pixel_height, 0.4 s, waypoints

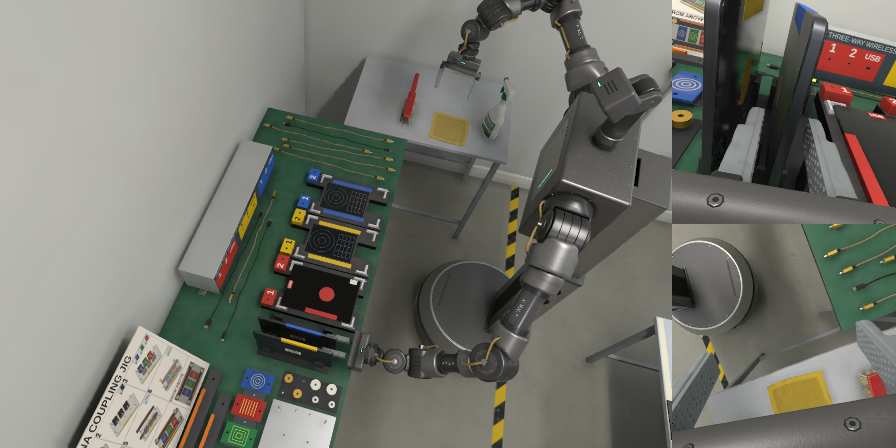R 474 1112 1232, -14 94 -31, -91 0 41, 110. L 44 1383 391, -96 9 26, 26 0 97, 32. Base. Camera 1475, 4 86 51, 100 -5 0

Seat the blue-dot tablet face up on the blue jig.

R452089364 L327342091500500500468 B499500500
